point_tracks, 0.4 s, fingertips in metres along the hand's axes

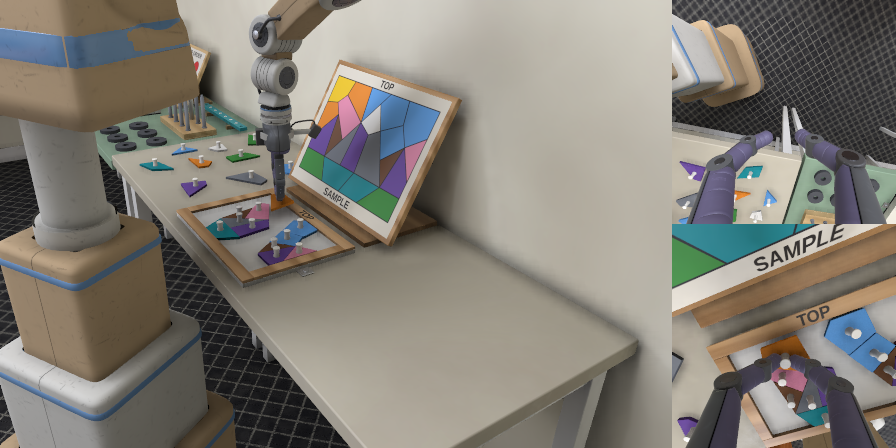R -115 -65 1175, -1 89 45, 18 45 -88, 6, tips 0 -10 146, 0 13 146. L -657 -258 1269, -2 89 45, -74 -32 59, 25, tips 0 21 146, 0 -21 146. Base. Camera 528, 2 -89 -45
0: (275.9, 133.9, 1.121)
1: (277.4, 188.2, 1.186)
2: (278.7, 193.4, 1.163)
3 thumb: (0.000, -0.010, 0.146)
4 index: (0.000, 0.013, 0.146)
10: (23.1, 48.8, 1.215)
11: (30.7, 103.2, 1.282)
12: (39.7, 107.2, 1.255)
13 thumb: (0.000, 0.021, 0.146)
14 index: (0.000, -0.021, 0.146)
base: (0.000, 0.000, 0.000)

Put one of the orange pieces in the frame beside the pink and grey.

0: (274.0, 138.6, 1.128)
1: (275.9, 193.0, 1.191)
2: (276.6, 197.0, 1.173)
3 thumb: (0.000, -0.007, 0.145)
4 index: (0.000, 0.009, 0.145)
10: (23.2, 48.8, 1.215)
11: (30.6, 103.2, 1.282)
12: (39.7, 107.2, 1.255)
14 index: (0.000, -0.021, 0.147)
